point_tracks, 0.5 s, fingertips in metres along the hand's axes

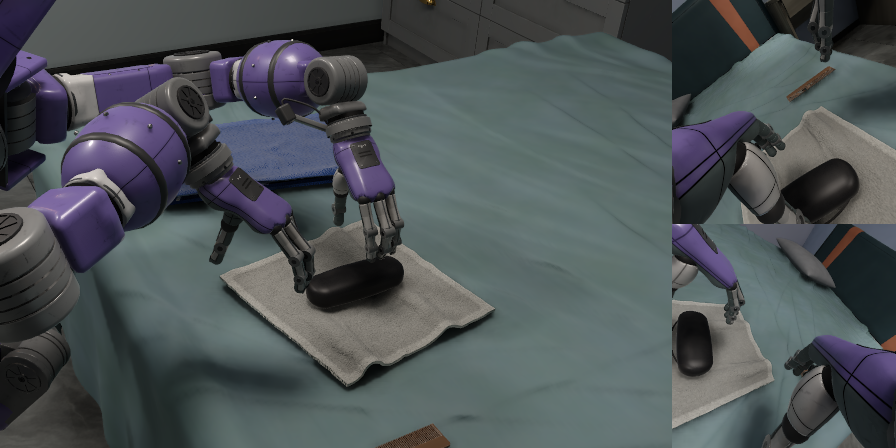R -94 51 1054, -5 84 54, 96 18 -19, 96, tips 15 -12 123, 21 106 124, 4 106 125, -13 107 122. L 29 15 1208, -5 84 53, -50 -48 72, 85, tips 15 3 124, 21 -97 125, 4 -97 125, -12 -97 122. Camera 767, 5 -84 -54
0: (259.7, 180.3, 0.990)
1: (216.5, 255.0, 1.065)
2: (304.0, 272.2, 1.043)
3 thumb: (0.015, -0.012, 0.123)
4 index: (0.021, 0.106, 0.124)
5 middle: (0.004, 0.106, 0.125)
6 ring: (-0.013, 0.107, 0.122)
10: (360.8, 159.9, 1.144)
11: (337.2, 216.1, 1.246)
12: (374.8, 252.1, 1.171)
13 thumb: (0.015, 0.003, 0.124)
14 index: (0.021, -0.097, 0.125)
15 middle: (0.004, -0.097, 0.125)
16 ring: (-0.012, -0.097, 0.122)

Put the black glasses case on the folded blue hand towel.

0: (259.7, 180.4, 0.990)
1: (216.5, 255.0, 1.065)
2: (304.1, 272.3, 1.043)
10: (360.5, 175.6, 1.158)
11: (336.9, 229.8, 1.260)
12: (374.3, 266.3, 1.185)
15 middle: (0.004, -0.096, 0.125)
16 ring: (-0.012, -0.098, 0.122)
